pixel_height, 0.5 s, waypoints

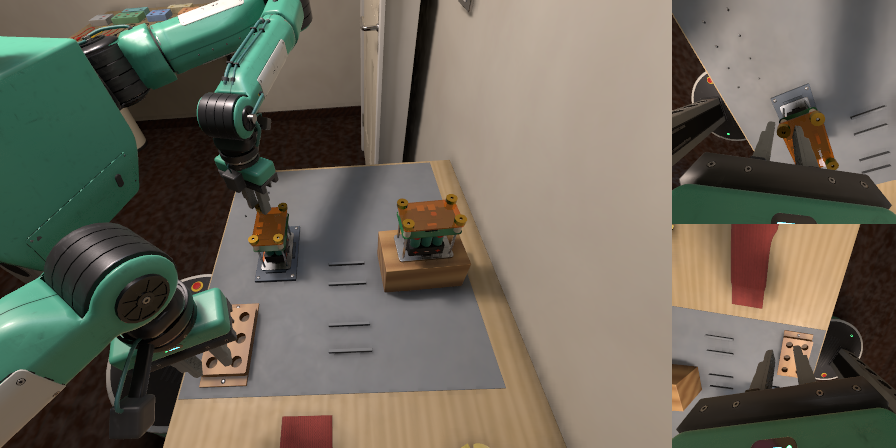R -192 418 138, 1 100 0, -94 1 -35, 28. L -196 473 479, 0 100 0, 86 0 -51, 27. Base. Camera 592, -5 75 66, 100 7 0

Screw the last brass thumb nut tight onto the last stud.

R209360174 L258204119499495500473 B500500500
